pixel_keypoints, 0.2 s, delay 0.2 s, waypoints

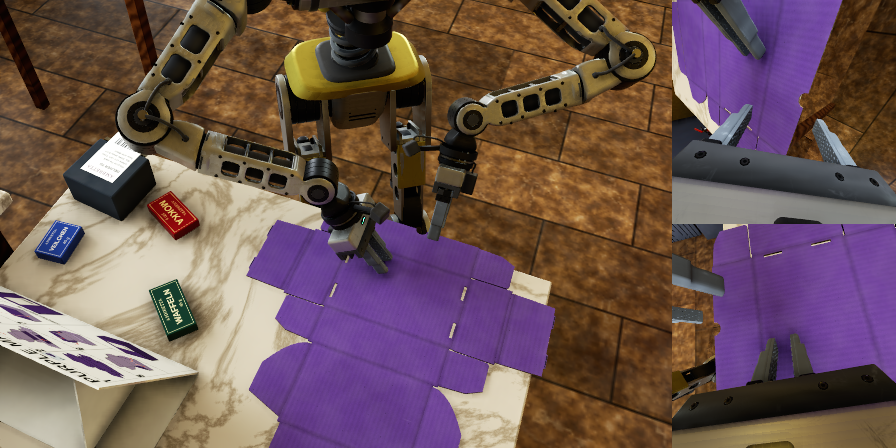R 84 67 1168, 54 66 53, -32 74 -59, 19. L 188 5 1197, -21 93 30, 26 -24 93, 85. Base. Camera 987, 2 -61 -80

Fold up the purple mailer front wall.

R512492511548541513542570511 L616432497602512498593534504 B500500500
